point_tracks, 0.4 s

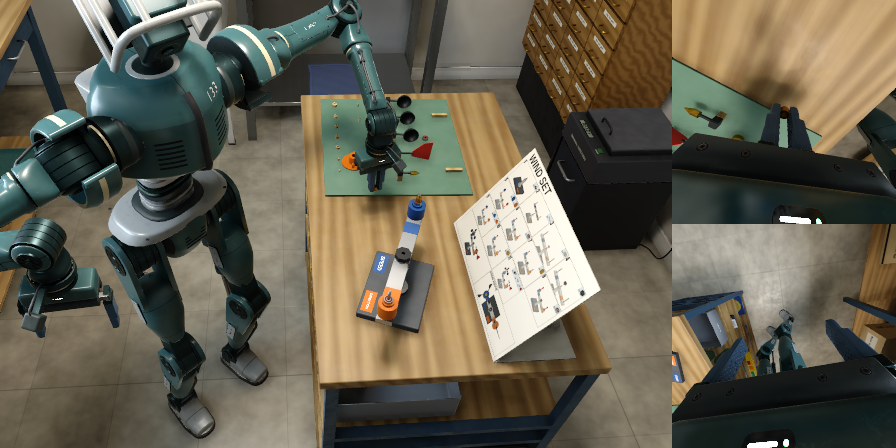R -439 171 1017, -4 68 73, -98 11 -16, 110. L 104 -102 1588, -2 68 73, -94 24 -26, 12. Base. Camera 1182, 4 -67 -74
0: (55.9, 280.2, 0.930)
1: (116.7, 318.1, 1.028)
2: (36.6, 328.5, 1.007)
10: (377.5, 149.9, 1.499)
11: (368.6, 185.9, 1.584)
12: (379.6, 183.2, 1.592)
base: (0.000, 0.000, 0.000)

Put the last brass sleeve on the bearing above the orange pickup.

0: (56.0, 280.4, 0.929)
1: (116.8, 318.2, 1.027)
2: (36.7, 328.7, 1.007)
10: (381.3, 162.3, 1.408)
11: (373.8, 199.7, 1.493)
12: (381.1, 197.7, 1.499)
